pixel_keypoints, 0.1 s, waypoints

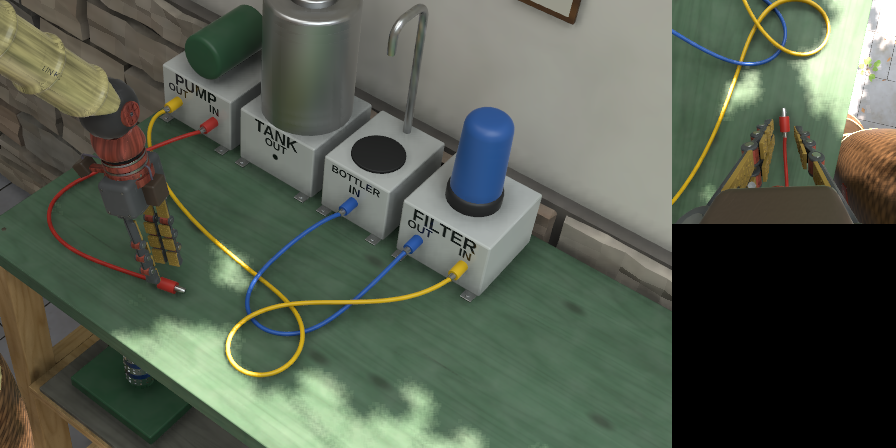R -267 57 1580, 13 76 63, -39 63 -68, 32. Camera 1229, 7 -70 -71

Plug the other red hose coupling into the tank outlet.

R303484512331556512315591512
